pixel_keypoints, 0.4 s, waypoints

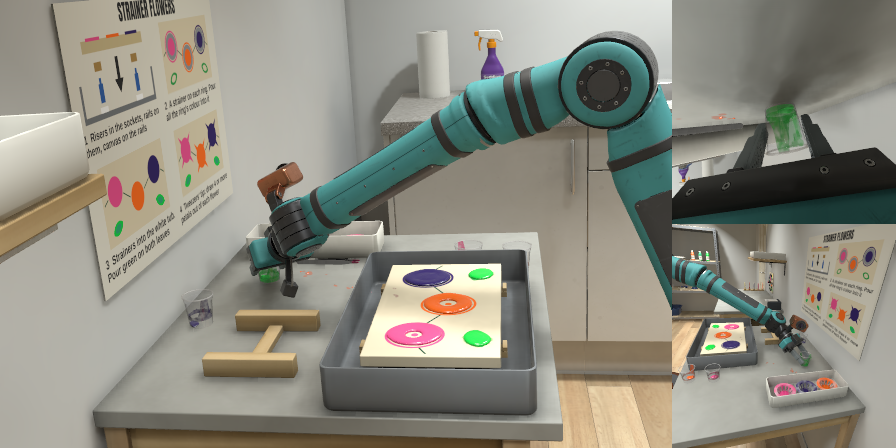R -131 81 1574, -31 34 89, -90 20 -39, 47. Camera 550, -8 -95 -29

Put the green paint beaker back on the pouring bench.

R447531500453554503410569497
